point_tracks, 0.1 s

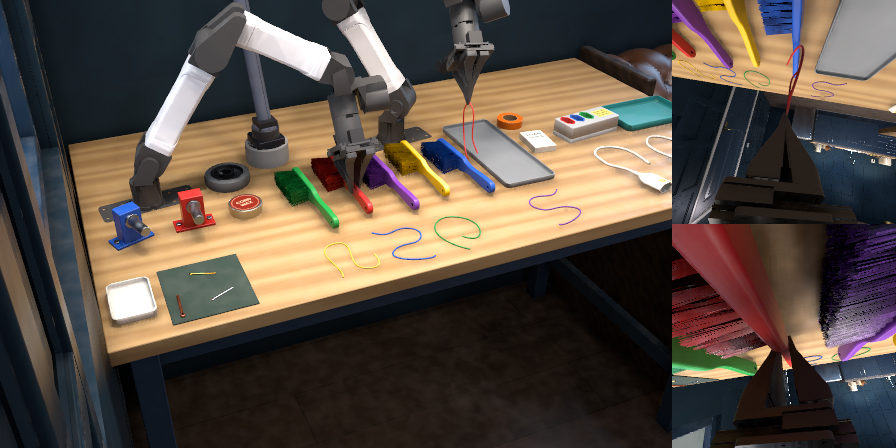R 38 -76 1549, 21 98 1, 94 -21 28, 12. L 283 -269 1572, 10 97 -21, 98 -6 16, 0. Camera 1647, -2 -84 -54
0: (341.1, 131.4, 1.547)
1: (346.1, 188.3, 1.544)
2: (360.0, 185.5, 1.553)
10: (459.4, 46.4, 1.596)
11: (471.2, 97.8, 1.573)
12: (462.4, 98.2, 1.570)

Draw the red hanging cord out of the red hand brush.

0: (341.1, 131.4, 1.547)
1: (348.3, 187.9, 1.546)
2: (357.8, 185.9, 1.552)
10: (457.7, 39.4, 1.630)
11: (477.4, 87.7, 1.608)
12: (469.4, 88.8, 1.601)
